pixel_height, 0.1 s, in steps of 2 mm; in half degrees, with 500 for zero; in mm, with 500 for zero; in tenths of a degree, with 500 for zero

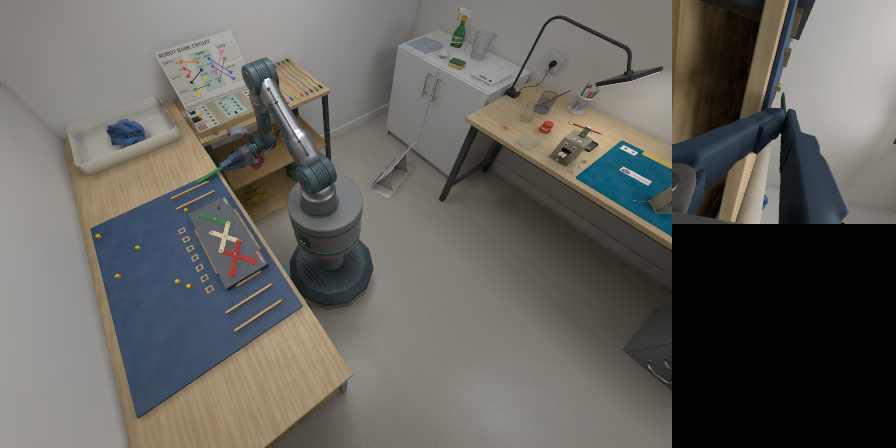R -540 904 939, -72 1 -69, -1 -100 0, 2. Base. Camera 1778, -2 83 56, 100 2 0

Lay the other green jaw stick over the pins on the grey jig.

R222160450500500500498 B500500500
